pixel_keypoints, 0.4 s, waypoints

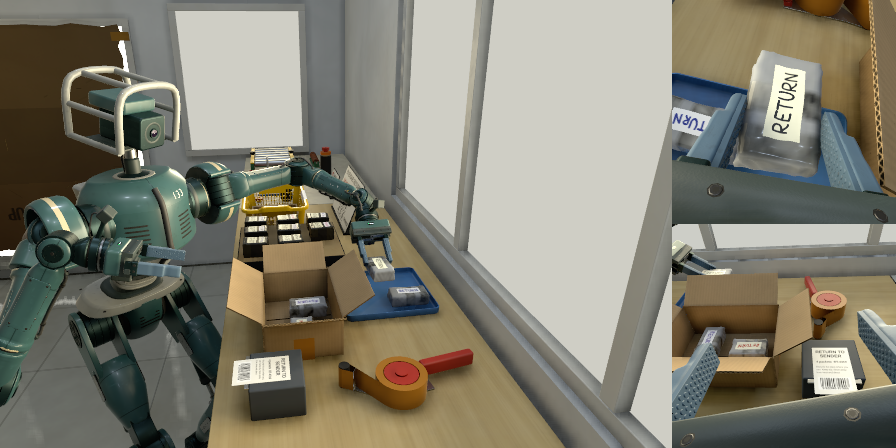R -314 76 906, 95 15 27, 25 19 -95, 110. L 115 99 1270, 17 81 -56, -98 8 -17, 57. Base. Camera 690, -1 -93 -36

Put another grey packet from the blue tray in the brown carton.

R275545500 L522468447518524444544521443 B500500500
